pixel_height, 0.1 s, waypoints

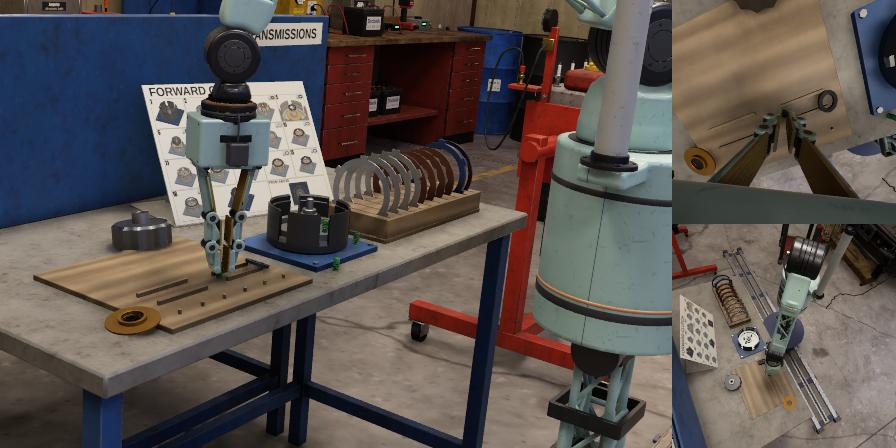R -152 495 1525, 0 100 0, 91 0 42, 10. Camera 535, 2 27 96, 100 -8 0

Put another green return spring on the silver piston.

R225242063500500500490
